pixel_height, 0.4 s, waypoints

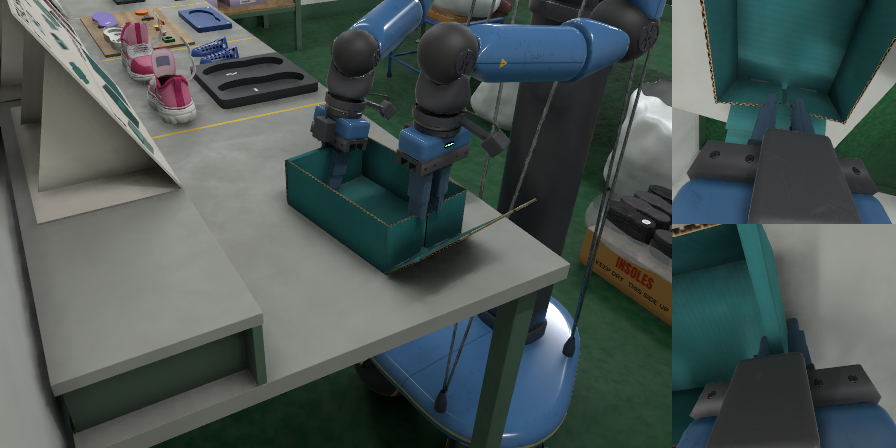R -10 540 938, -19 97 -13, -62 -2 78, 14. L 131 472 751, -3 100 2, 78 1 63, 22. Base. Camera 558, 0 56 83, 100 0 0

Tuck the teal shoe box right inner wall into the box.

R327182012500501502492 L437189118499489500505 B500500500
